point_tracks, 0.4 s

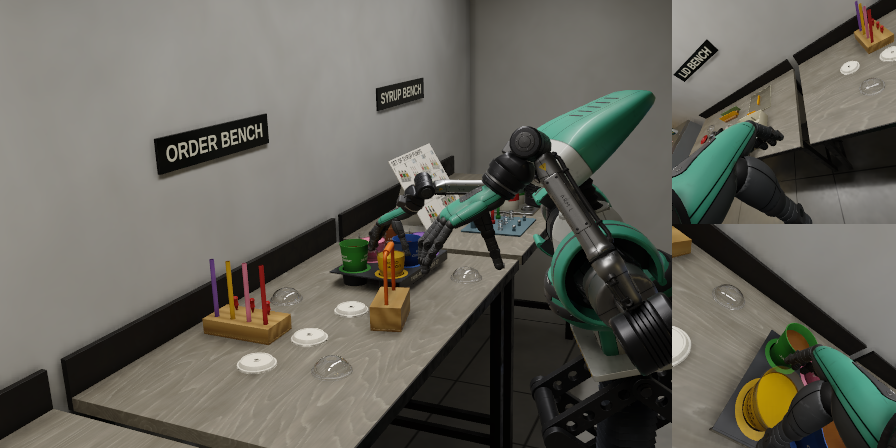R 155 74 2150, 3 97 25, -84 -11 53, 96, tips 15 -13 123, 21 106 124, 4 106 125, -13 107 121, -28 105 102. L 207 64 1216, 5 96 26, 99 -2 -14, 96, tips 15 12 123, 21 -106 124, 4 -106 125, -13 -107 122, -28 -104 102. Base. Camera 751, -5 -97 -26
0: (388.0, 208.3, 2.120)
1: (406.2, 251.2, 2.119)
2: (371.0, 246.0, 2.181)
3: (0.015, -0.013, 0.123)
4: (0.021, 0.106, 0.124)
5: (0.004, 0.106, 0.125)
6: (-0.013, 0.107, 0.121)
7: (-0.028, 0.105, 0.102)
10: (460.8, 190.6, 1.185)
11: (497.5, 261.8, 1.208)
12: (425.7, 262.5, 1.224)
13: (0.015, 0.012, 0.123)
14: (0.021, -0.106, 0.124)
15: (0.004, -0.106, 0.125)
16: (-0.013, -0.107, 0.122)
17: (-0.028, -0.104, 0.102)
base: (0.000, 0.000, 0.000)

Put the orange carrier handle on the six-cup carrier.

0: (387.9, 200.4, 2.107)
1: (406.2, 243.6, 2.107)
2: (370.6, 238.5, 2.167)
4: (0.021, 0.107, 0.124)
6: (-0.013, 0.106, 0.122)
7: (-0.028, 0.104, 0.102)
10: (460.8, 190.7, 1.185)
11: (497.5, 261.8, 1.208)
12: (425.7, 262.5, 1.224)
